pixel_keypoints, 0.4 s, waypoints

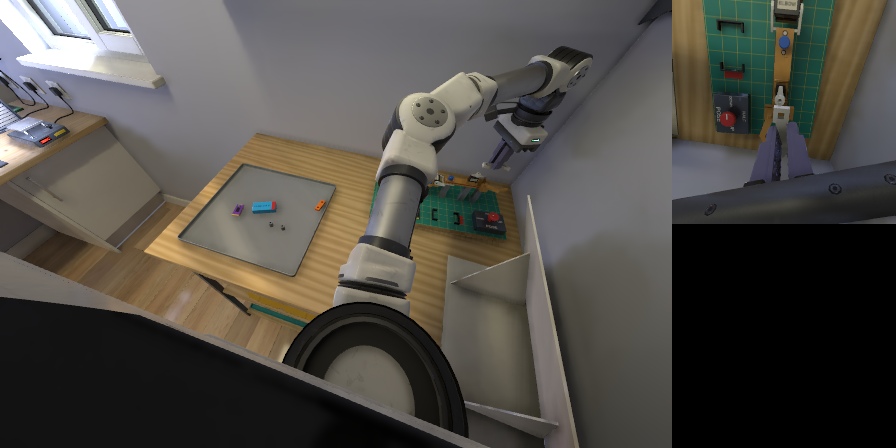R 442 -169 620, 0 59 81, -8 -80 59, 9. Base. Head 18 54. Camera 571, 0 -59 -81

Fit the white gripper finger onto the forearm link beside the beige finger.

R687367563660425559657418550 B500500500
